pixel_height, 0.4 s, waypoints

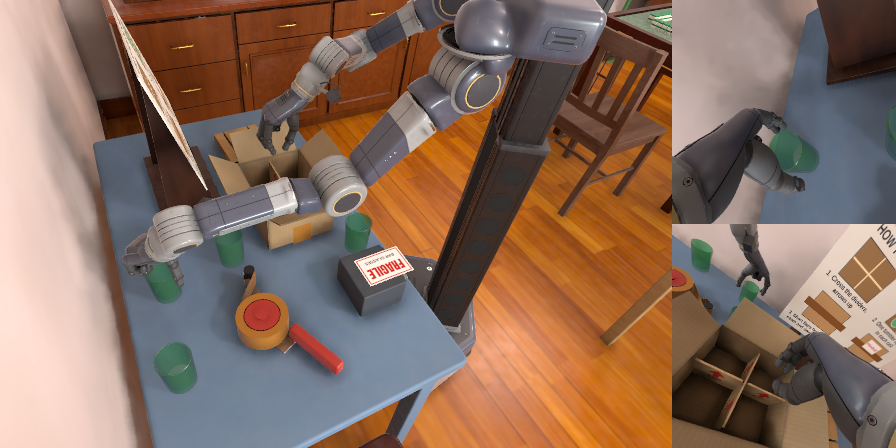R -97 625 853, -6 100 -4, -91 -7 -40, 18, tips 15 31 124, 24 64 126, 6 63 125, -10 40 66, -21 39 60. L -323 746 555, 0 100 0, 88 0 -47, 84, tips 15 3 124, 24 -97 126, 6 -97 125, -10 -40 67, -21 -39 60. Base. Camera 825, 5 72 69, 100 -7 0

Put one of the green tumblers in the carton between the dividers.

R278145200500500500501t500500500i500500500m500500500r500500500l500500500 L159271079500500500490t500494500i500503500m500505500r499500499l500500500 B500500500
